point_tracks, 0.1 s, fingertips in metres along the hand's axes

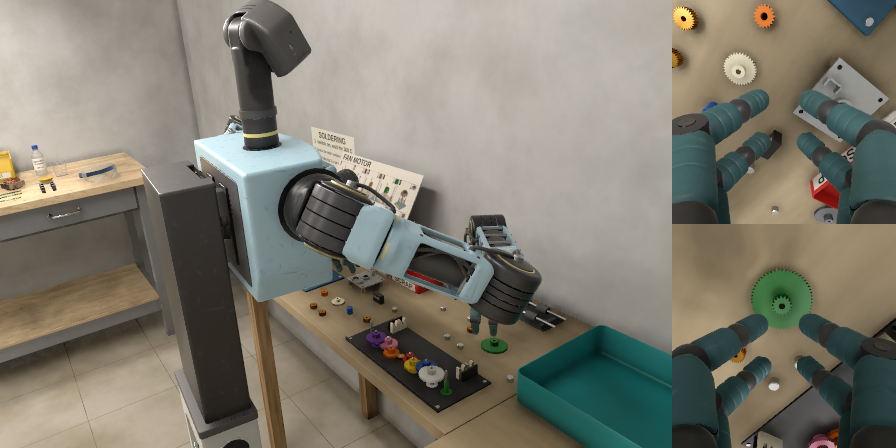R 325 219 1224, 7 93 36, -31 36 -88, 21, tips 19 -19 131, 19 18 131, -19 18 131, -19 -18 131. L 34 107 1482, 8 93 36, 39 -36 85, 20, tips 18 18 131, 19 -18 131, -19 -18 131, -19 18 131. Base. Camera 727, -8 -93 -36
0: (485.3, 274.0, 1.181)
1: (484.9, 318.8, 1.242)
2: (483.4, 328.5, 1.206)
3 thumb: (0.019, -0.019, 0.131)
4 index: (0.019, 0.018, 0.131)
5 middle: (-0.019, 0.018, 0.131)
6 ring: (-0.019, -0.018, 0.131)
10: (344.2, 221.1, 1.439)
11: (350.6, 260.2, 1.499)
12: (344.9, 266.7, 1.465)
13 thumb: (0.018, 0.018, 0.131)
14 index: (0.019, -0.018, 0.131)
15 middle: (-0.019, -0.018, 0.131)
16 ring: (-0.019, 0.018, 0.131)
base: (0.000, 0.000, 0.000)

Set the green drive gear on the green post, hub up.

0: (485.5, 278.6, 1.185)
1: (485.4, 322.8, 1.246)
2: (484.0, 332.5, 1.211)
3 thumb: (0.019, -0.018, 0.131)
10: (344.1, 221.1, 1.439)
11: (350.5, 260.2, 1.499)
12: (344.8, 266.7, 1.464)
